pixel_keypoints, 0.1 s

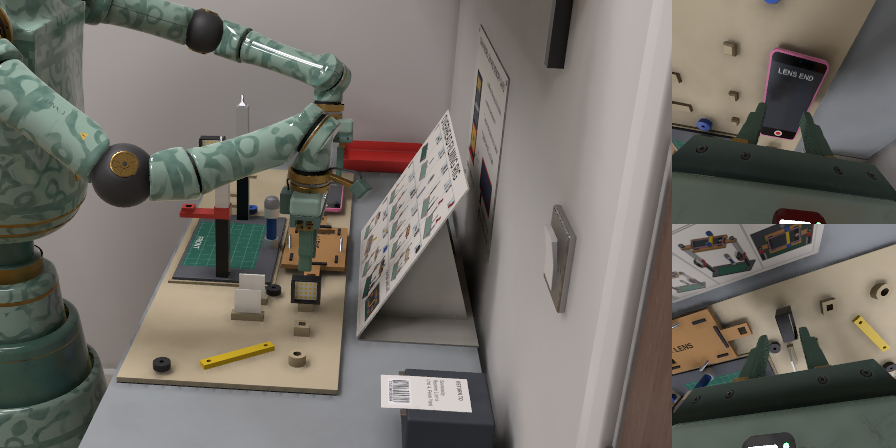R -46 53 1500, -5 92 39, -10 38 -92, 42. L -24 -103 1965, -5 98 20, 100 5 -2, 48. Base. Camera 741, 4 -92 -39

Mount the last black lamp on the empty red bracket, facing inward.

R475453499474545499471570499 L490342500 B500500500
